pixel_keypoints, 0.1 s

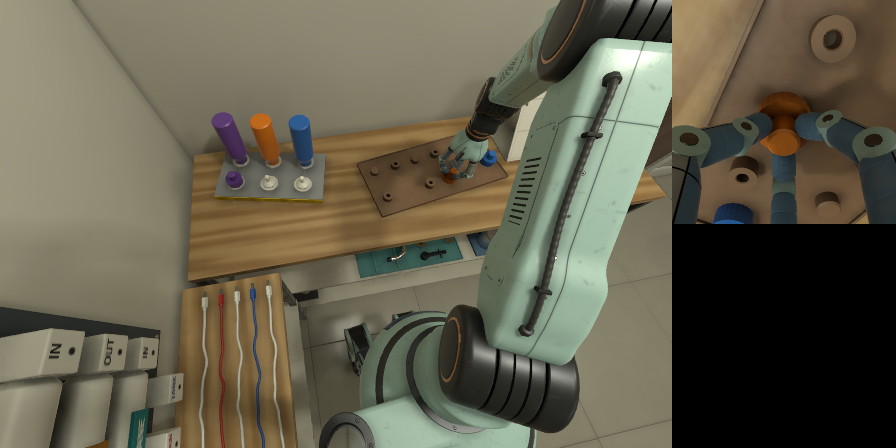R 351 -160 813, 0 44 90, -33 -85 42, 20, tips 0 -18 147, 15 9 147, -15 9 147. Base. Head -14 64. Camera 1507, 0 -44 -90

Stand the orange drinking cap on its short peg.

R633376500618423504613414496t500504500i496498498m504498498 B500500500
